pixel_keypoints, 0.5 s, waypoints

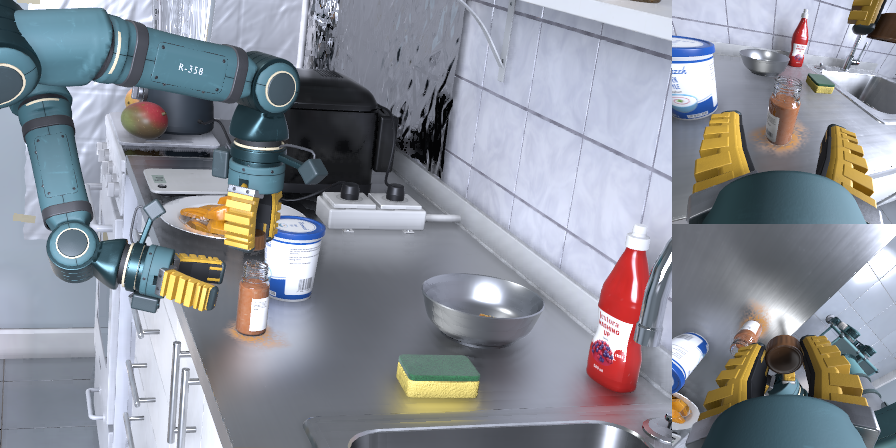R -107 14 1348, -10 95 29, -39 23 -89, 34. L -167 83 1458, 97 23 7, 0 29 -96, 71. Camera 585, 10 -95 -29

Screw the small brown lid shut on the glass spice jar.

R423378500424508498407522502 L335576504417622505422589502
